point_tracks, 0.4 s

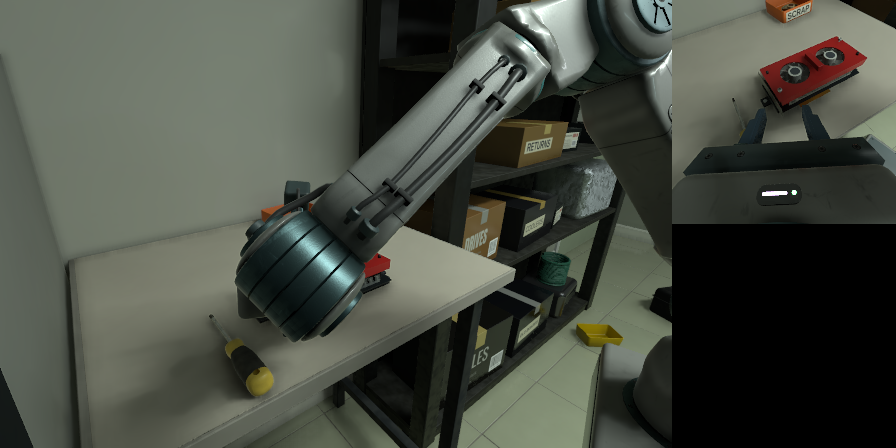R -56 93 454, -15 26 95, 98 -7 17, 51. Base. Camera 332, 0 -94 -35
0: (294.9, 286.7, 0.340)
1: (263.6, 297.6, 0.448)
2: (318.6, 291.8, 0.460)
base: (0.000, 0.000, 0.000)

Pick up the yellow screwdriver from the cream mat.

0: (299.6, 343.7, 0.317)
1: (241.6, 332.7, 0.413)
2: (298.6, 317.0, 0.441)
